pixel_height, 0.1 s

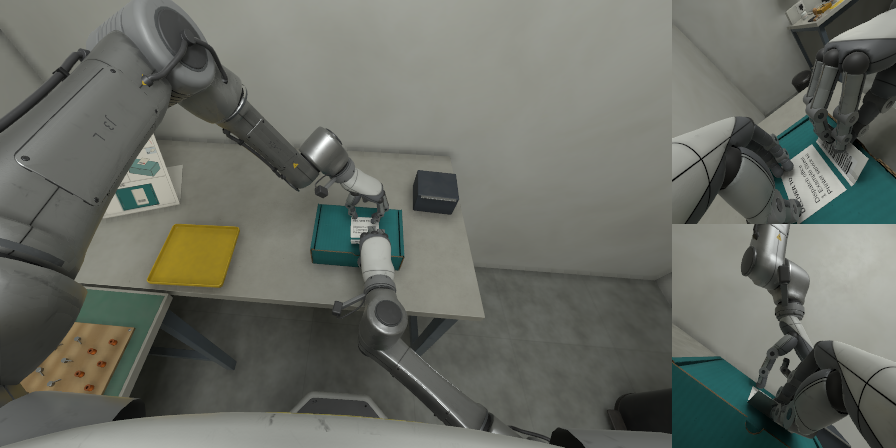R 74 610 392, 1 72 70, 1 -70 72, 0, tips 17 44 134, 22 55 136, 6 55 134, -12 55 131. L 77 614 480, 0 100 0, -100 0 8, 35, tips 14 -25 134, 25 -74 135, 7 -77 137, -11 -43 71. Base. Head 3 53. Camera 709, 0 80 59, 100 0 0

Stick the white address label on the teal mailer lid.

R365242099500500500500t503526487i499484493m500494497r500497498 L356213106500500500499t500498500i500500500m500501499r500500499 B500500500 E501500
